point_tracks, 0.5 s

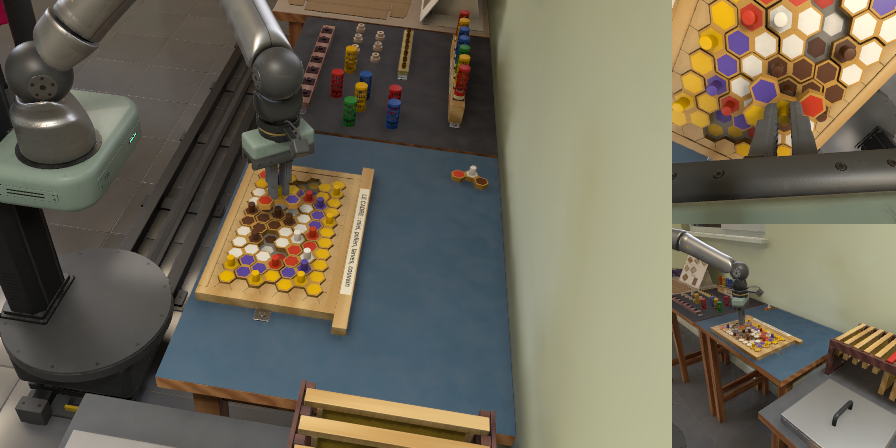R -99 -60 1120, -6 74 67, -86 31 -41, 11. Base. Camera 779, 6 -74 -67
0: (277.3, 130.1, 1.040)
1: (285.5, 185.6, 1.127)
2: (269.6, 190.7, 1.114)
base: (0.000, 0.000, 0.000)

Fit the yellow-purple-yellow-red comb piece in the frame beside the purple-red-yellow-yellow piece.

0: (301.3, 107.5, 1.107)
1: (305.2, 163.2, 1.189)
2: (294.6, 164.5, 1.184)
